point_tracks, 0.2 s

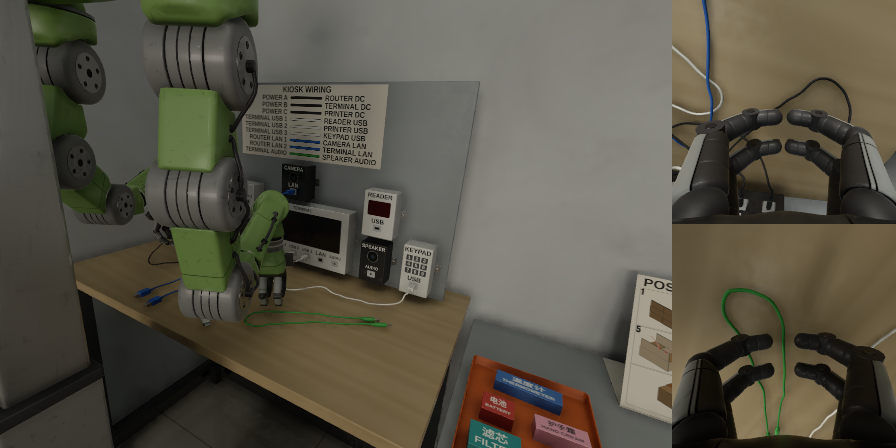R -164 204 879, -1 96 29, -2 -29 96, 21, tips 18 -18 131, 18 18 131, -18 19 131, -18 -19 131. L -551 68 1127, -4 95 32, -94 -15 30, 3, tips 19 10 131, 18 -9 130, -18 -10 130, -18 9 131. Base. Camera 1336, 6 -96 -28
0: (271.3, 258.0, 0.845)
1: (272.1, 303.8, 0.860)
2: (274.5, 296.1, 0.899)
3: (0.018, -0.018, 0.131)
4: (0.018, 0.018, 0.131)
5: (-0.018, 0.019, 0.131)
6: (-0.018, -0.019, 0.131)
10: (169.1, 209.1, 1.089)
11: (170.5, 242.3, 1.131)
12: (175.9, 243.5, 1.124)
13: (0.019, 0.010, 0.131)
14: (0.018, -0.009, 0.130)
15: (-0.018, -0.010, 0.130)
16: (-0.018, 0.009, 0.131)
base: (0.000, 0.000, 0.000)

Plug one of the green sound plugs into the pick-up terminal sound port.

0: (271.4, 258.1, 0.845)
1: (272.1, 304.0, 0.860)
2: (274.6, 296.2, 0.899)
6: (-0.018, -0.020, 0.131)
10: (169.4, 209.1, 1.089)
11: (170.7, 242.4, 1.131)
12: (176.2, 243.5, 1.124)
14: (0.018, -0.009, 0.131)
15: (-0.018, -0.009, 0.131)
16: (-0.018, 0.010, 0.131)
